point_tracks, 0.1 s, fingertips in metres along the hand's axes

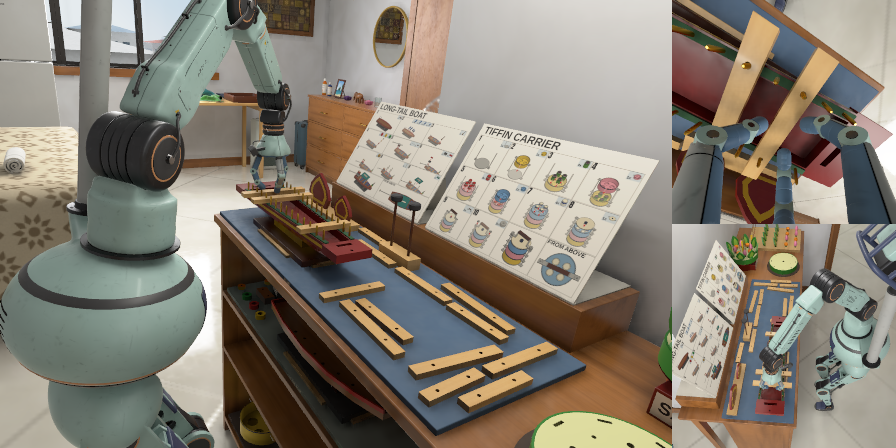R -182 -110 1368, -5 94 34, -50 -32 80, 42, tips 0 -29 146, 25 15 146, -25 14 147. Base. Camera 501, 7 -94 -34
0: (272.3, 143.4, 1.328)
1: (276.3, 187.5, 1.343)
2: (267.8, 182.2, 1.393)
3 thumb: (0.000, -0.029, 0.146)
4 index: (0.025, 0.015, 0.146)
5 middle: (-0.025, 0.014, 0.147)
base: (0.000, 0.000, 0.000)

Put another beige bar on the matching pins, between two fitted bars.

0: (275.2, 136.4, 1.305)
1: (279.1, 181.3, 1.321)
2: (270.6, 176.1, 1.371)
3 thumb: (0.000, -0.029, 0.147)
5 middle: (-0.024, 0.014, 0.147)
